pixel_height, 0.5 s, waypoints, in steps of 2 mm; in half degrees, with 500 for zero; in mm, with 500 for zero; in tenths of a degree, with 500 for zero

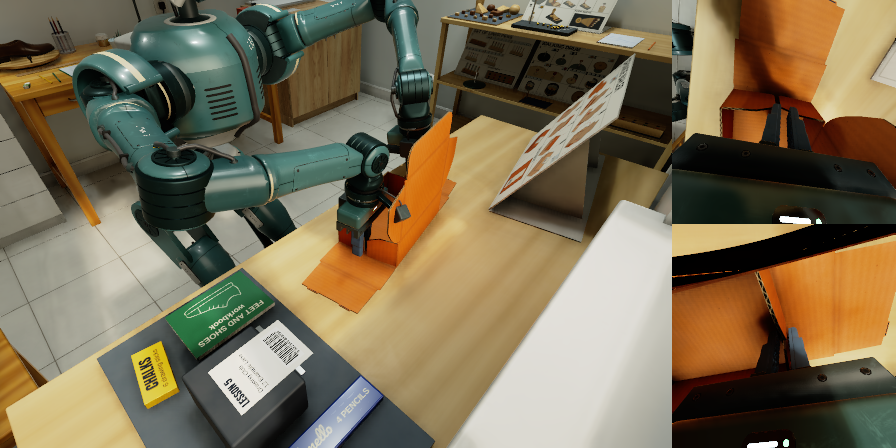R 43 522 550, -1 100 1, -55 0 -84, 15. L 176 476 713, 14 99 -9, 83 -16 -53, 10. Base. Camera 1339, -1 64 76, 100 1 0

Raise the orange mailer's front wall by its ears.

R361235422499500499499 L413184425501501502502 B500500500
